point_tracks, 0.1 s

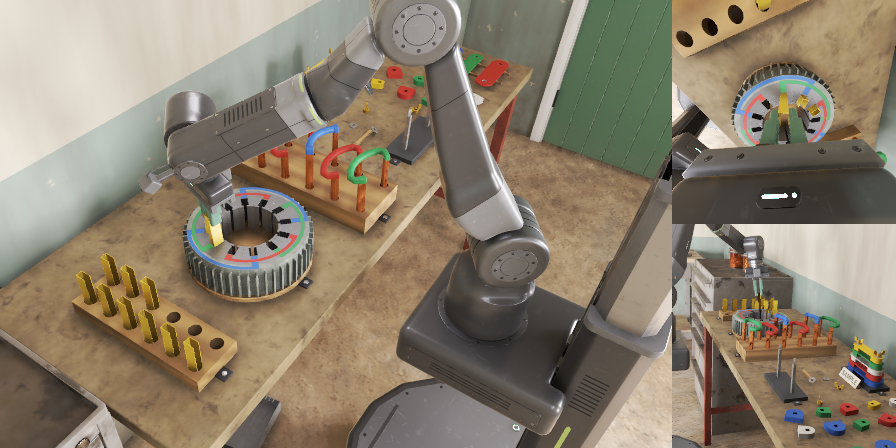R -223 -16 1077, -3 60 80, -66 -61 43, 13. Base. Camera 891, 5 -74 -67
0: (200.3, 168.8, 0.981)
1: (215.6, 219.5, 1.070)
2: (204.9, 208.3, 1.084)
base: (0.000, 0.000, 0.000)

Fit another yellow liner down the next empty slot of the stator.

0: (201.6, 166.0, 0.990)
1: (215.6, 218.8, 1.075)
2: (205.9, 209.1, 1.089)
